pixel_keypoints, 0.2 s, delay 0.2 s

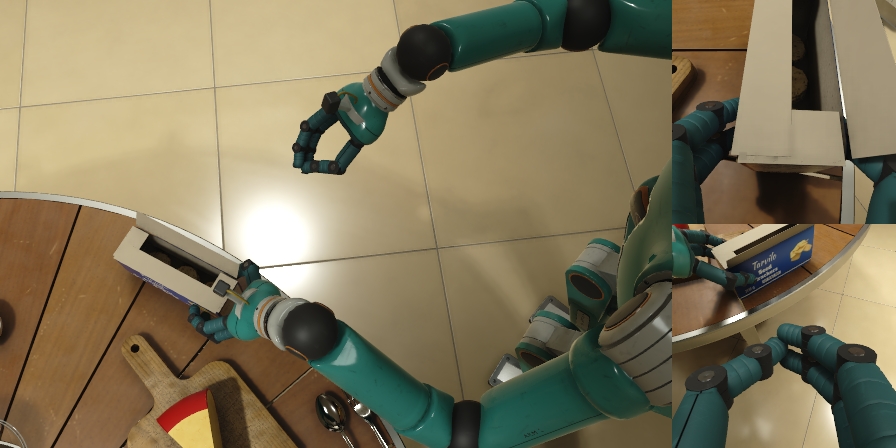R -42 -91 982, -67 57 48, -47 -82 32, 0, tips 0 -6 145, 12 3 146, -12 3 146. L -187 109 1018, -66 -12 74, 48 -83 30, 57, tips 0 41 145, 12 -33 146, -12 -33 146. Camera 1043, -1 -35 -94

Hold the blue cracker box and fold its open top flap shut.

R526328500475417499467397501t500501499i500499500m500499500 L429622486395571486373622491t500488499i500509499m500509499
